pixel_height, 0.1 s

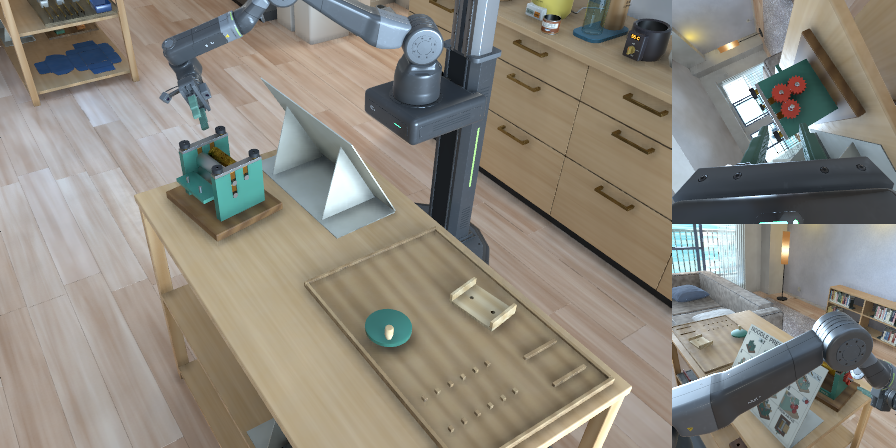R -373 910 1587, 30 29 -91, 25 90 36, 43. Base. Camera 1073, 0 63 78, 100 0 0

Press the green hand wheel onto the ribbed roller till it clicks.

R203108203521492509500 B500500500
